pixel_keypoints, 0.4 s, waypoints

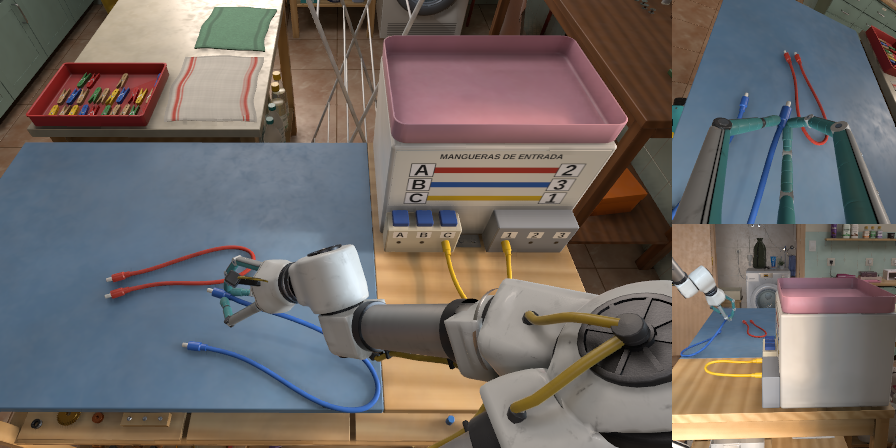R -195 129 748, -66 21 73, 39 -73 56, 6, tips 0 -12 197, 6 8 197, 0 7 195. Camera 771, 0 -61 -79

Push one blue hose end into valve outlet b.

R479601487434612497463575520t500535483i462474475m532475478
